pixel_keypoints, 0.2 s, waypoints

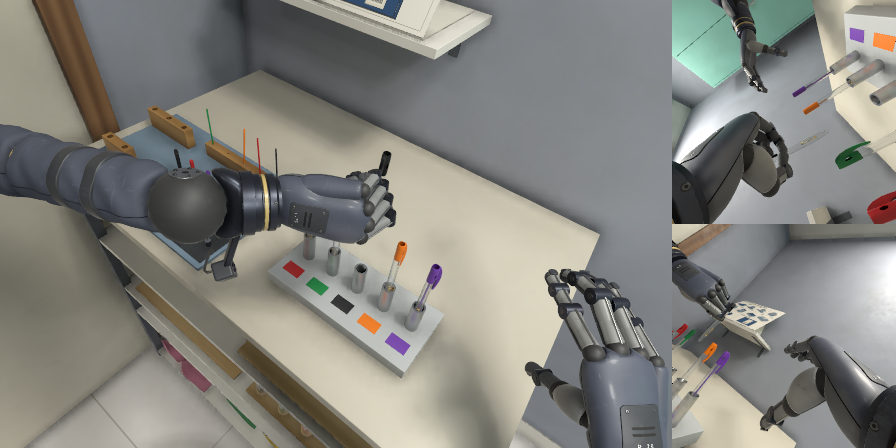R 227 112 432, -9 -37 92, 5 -93 -37, 96, tips 15 -12 123, 21 106 124, 4 106 125, -13 107 122, -28 104 102. L 52 -42 492, 60 -45 66, -78 -50 37, 0, tips 17 -39 105, 19 -50 107, 7 -45 64, -10 -42 57, -21 -41 52. Base. Camera 553, 8 -68 -72

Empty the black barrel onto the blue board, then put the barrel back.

R794789500t500500500i500500500m500500500r500500500l500500500 L471547573530483559542495558t501498499i500502499m500500501r500500500l500501500 B500500500
